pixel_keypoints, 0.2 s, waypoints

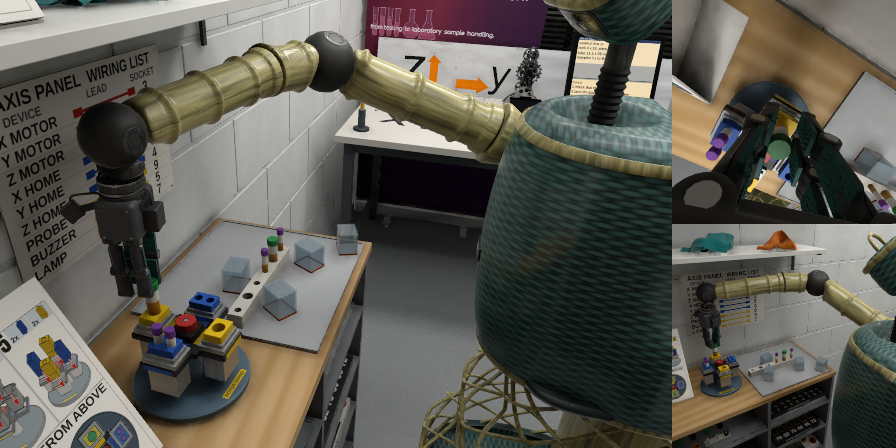R -302 85 799, -3 88 48, 4 -48 88, 23. Camera 653, 3 -88 -48

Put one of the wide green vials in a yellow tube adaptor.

R293497514301609516310589510
